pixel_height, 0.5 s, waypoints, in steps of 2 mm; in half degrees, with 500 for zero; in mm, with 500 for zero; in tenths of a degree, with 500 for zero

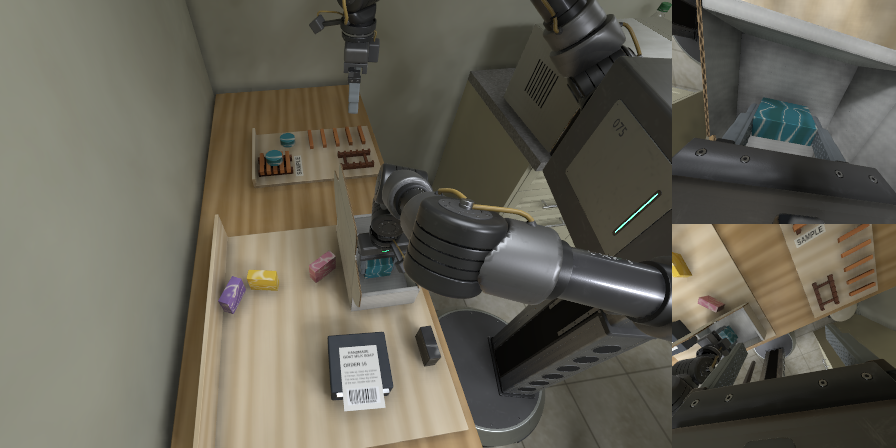R 46 419 706, 0 100 0, 8 0 100, 110. L 111 730 434, -1 100 0, -99 -1 -16, 68. Base. Camera 1680, 1 79 61, 100 -1 0

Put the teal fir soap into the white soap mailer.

R353092630 L377266475500501500515
